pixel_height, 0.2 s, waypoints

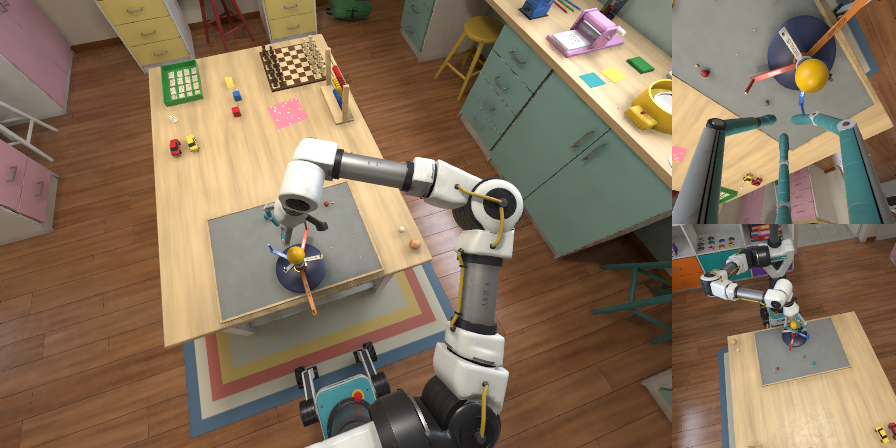R -154 722 324, -30 94 14, -81 -17 -57, 26, tips 0 -20 198, 17 10 198, -17 10 198. Base. Camera 927, 0 91 42, 100 0 0

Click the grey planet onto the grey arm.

R279218180511500521492t500505499i494497499m506497499 B500500500
